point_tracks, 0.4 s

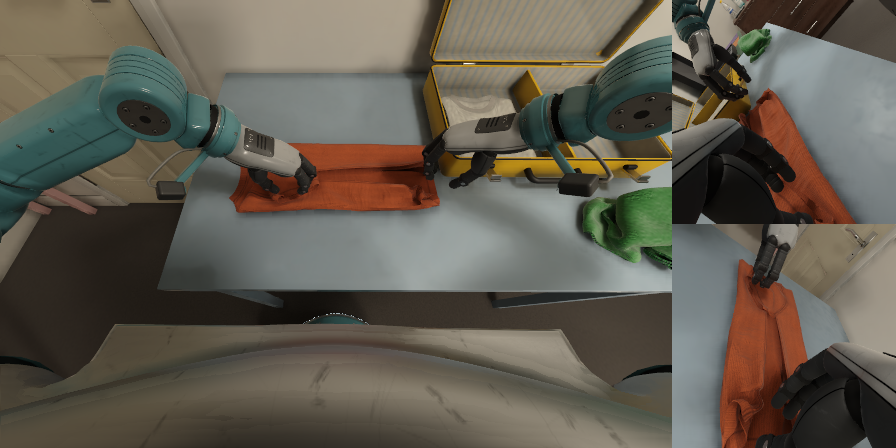R 197 -86 409, 0 41 91, -85 -48 21, 28, tips 15 26 125, 21 68 125, 4 68 126. L -91 -68 418, 0 29 96, -100 7 -2, 33, tips 15 -24 125, 21 -71 125, 4 -72 125. Base. Head 1 66. Camera 408, 0 -41 -91
0: (482.1, 122.5, 0.299)
1: (455.4, 181.9, 0.404)
2: (430.5, 170.5, 0.414)
3: (0.015, 0.026, 0.125)
4: (0.021, 0.068, 0.125)
5: (0.004, 0.068, 0.126)
10: (267.9, 146.6, 0.304)
11: (272.0, 187.3, 0.418)
12: (300.4, 185.5, 0.419)
13: (0.015, -0.024, 0.125)
14: (0.021, -0.071, 0.125)
15: (0.004, -0.072, 0.125)
base: (0.000, 0.000, 0.000)
head: (0.011, 1.151)

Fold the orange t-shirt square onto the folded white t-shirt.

0: (480.2, 128.0, 0.303)
1: (454.3, 185.1, 0.407)
2: (429.3, 174.4, 0.417)
3: (0.015, 0.025, 0.125)
5: (0.004, 0.069, 0.126)
10: (302.0, 113.9, 0.289)
11: (297.7, 169.9, 0.400)
12: (324.0, 165.4, 0.403)
13: (0.015, -0.025, 0.125)
14: (0.021, -0.069, 0.125)
15: (0.004, -0.069, 0.125)
